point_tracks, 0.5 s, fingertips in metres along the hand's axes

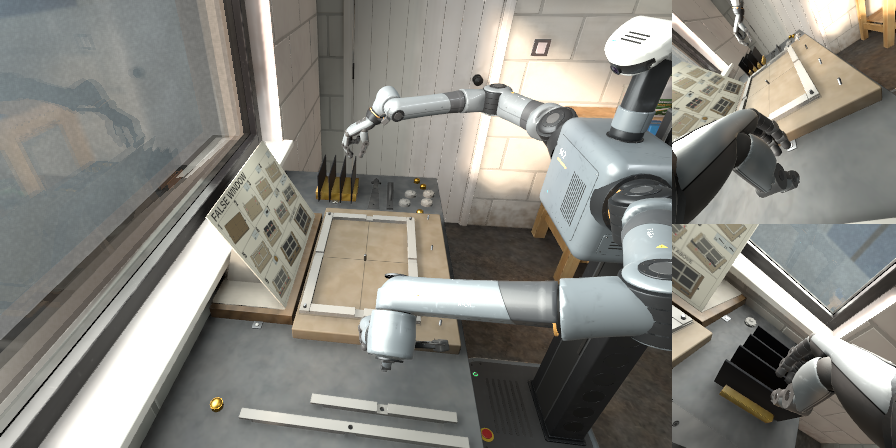R 72 -255 1402, 0 83 56, -99 -8 12, 19, tips 17 29 124, 25 64 125, 6 64 124, -13 40 67. L 96 273 807, 1 81 58, 11 58 -81, 34, tips 17 -22 123, 26 -72 125, 6 -72 125, -15 -72 121. Base. Camera 718, -1 -82 -57
0: (355.7, 120.4, 1.334)
1: (360.1, 152.9, 1.400)
2: (349.5, 152.3, 1.404)
3 thumb: (0.017, 0.029, 0.124)
4 index: (0.025, 0.064, 0.125)
5 middle: (0.006, 0.064, 0.124)
6 ring: (-0.013, 0.040, 0.067)
10: (384.3, 314.9, 0.737)
11: (383.6, 364.8, 0.785)
12: (378.3, 343.0, 0.828)
13 thumb: (0.017, -0.022, 0.123)
14 index: (0.026, -0.072, 0.125)
15 middle: (0.006, -0.072, 0.125)
16 ring: (-0.015, -0.072, 0.121)
base: (0.000, 0.000, 0.000)

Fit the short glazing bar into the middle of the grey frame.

0: (355.6, 120.5, 1.335)
1: (360.0, 153.0, 1.400)
2: (349.5, 152.4, 1.405)
3 thumb: (0.016, 0.029, 0.124)
4 index: (0.025, 0.064, 0.124)
10: (372.7, 354.4, 0.691)
11: (368.4, 404.6, 0.740)
12: (371.6, 379.4, 0.783)
